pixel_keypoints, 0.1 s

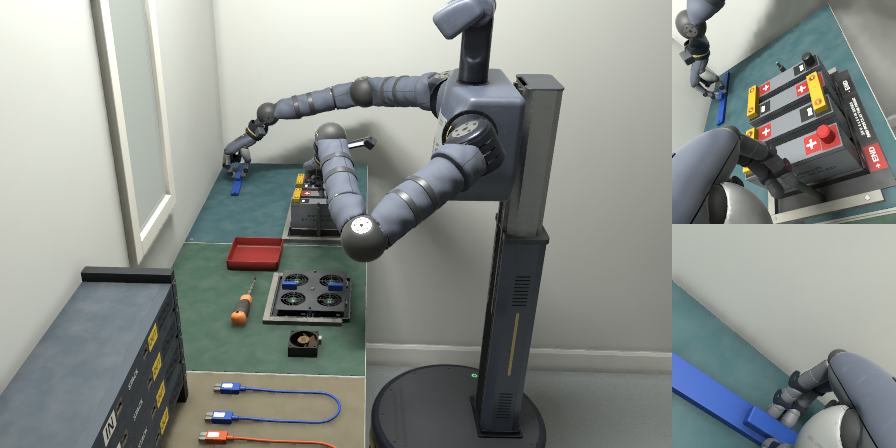R -318 -163 2231, -1 89 45, -100 1 -2, 14, tips 15 31 125, 24 60 126, 7 60 126, -10 40 66, -21 39 59. L -23 -71 1768, 0 89 45, 24 44 -87, 27, tips 15 -26 124, 24 -68 125, 6 -67 125, -10 -40 66, -21 -39 60. Base. Camera 874, 0 -90 -45

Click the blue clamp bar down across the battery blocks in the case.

R400371500405424500398424500t500501499i500497499m500499499r500499500l500500500 L490392500t500500500i500499500m500500500r500500500l500500500
